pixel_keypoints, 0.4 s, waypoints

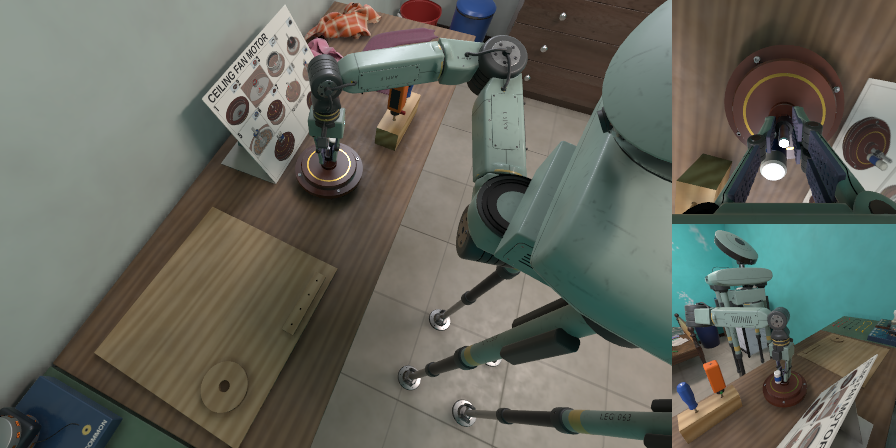R -21 -191 920, 1 47 88, -99 -11 7, 20. Base. Camera 1602, -1 -47 -88

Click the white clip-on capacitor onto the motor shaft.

R490347500501396500482394500
